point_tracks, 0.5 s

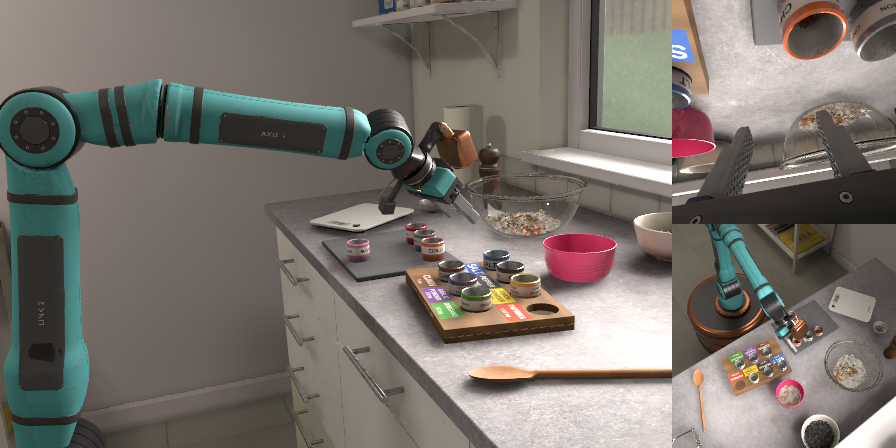R 233 -20 1262, 66 56 50, -49 -18 85, 57. Camera 410, -7 -97 -25
0: (421.0, 174.1, 1.202)
1: (473.0, 215.6, 1.229)
2: (446.5, 208.9, 1.295)

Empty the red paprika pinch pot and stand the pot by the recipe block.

0: (411.0, 173.4, 1.249)
1: (451.2, 209.0, 1.315)
2: (416.4, 206.2, 1.358)
